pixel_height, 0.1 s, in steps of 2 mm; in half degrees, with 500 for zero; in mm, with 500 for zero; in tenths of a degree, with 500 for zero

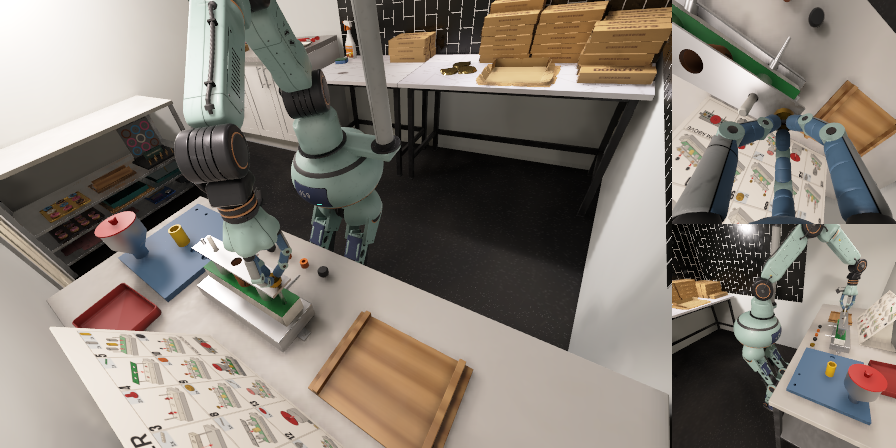R -196 420 372, 0 100 -1, 85 0 -53, 9, tips 0 -13 146, 10 6 147, -11 5 147. Base. Camera 1397, -11 65 75, 99 17 0

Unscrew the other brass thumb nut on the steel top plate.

R271274485501440500503t500501500i504500502m501504501 B500500500
